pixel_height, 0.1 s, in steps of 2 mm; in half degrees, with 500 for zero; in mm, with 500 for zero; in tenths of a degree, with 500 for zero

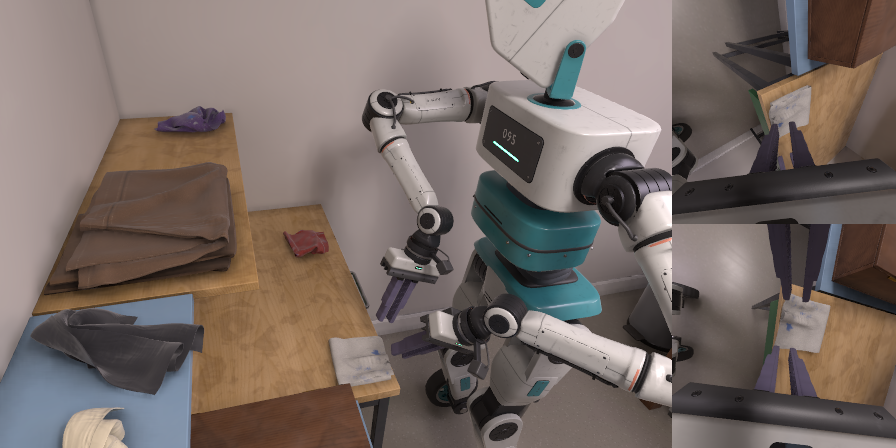R 139 738 729, -34 92 -18, -90 -38 -23, 18. L 162 734 623, -58 75 32, -82 -54 -21, 20. Base. Camera 1575, 1 55 83, 100 -3 0

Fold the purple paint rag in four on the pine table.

R385307426501500497501 L403345428502500494500 B500500500
